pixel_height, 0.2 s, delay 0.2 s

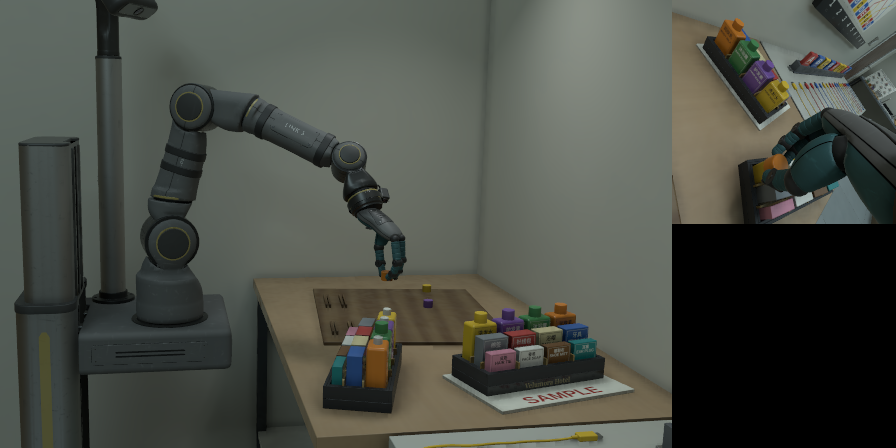R 100 315 1424, 1 100 0, 58 0 -81, 16, tips 13 25 105, 18 53 105, 3 54 105. Base. Camera 470, 0 16 99, 100 -2 0

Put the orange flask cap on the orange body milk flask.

R384284158500499500485t500503499i500499499m500499499 B500500500
